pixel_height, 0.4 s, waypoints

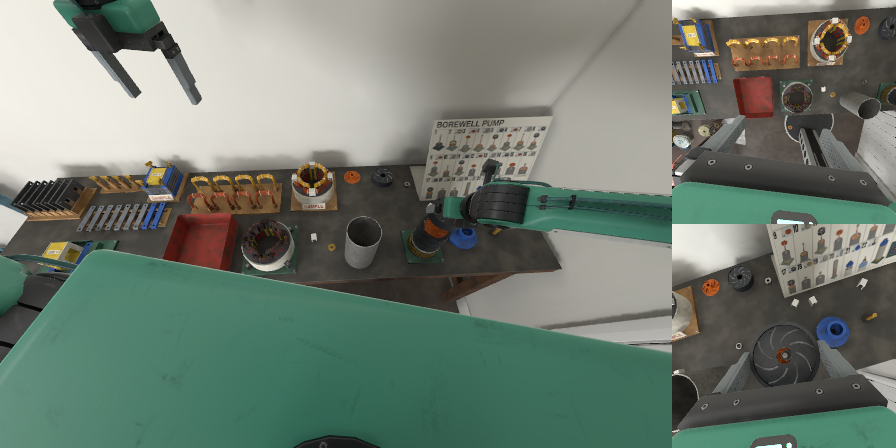R 311 516 340, 5 86 50, 100 0 -9, 95. L -307 224 400, 0 100 0, 98 0 -18, 110. Base. Camera 750, 0 86 50, 100 0 0

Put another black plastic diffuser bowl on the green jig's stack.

R441219186500500500491 L161091526 B500500500
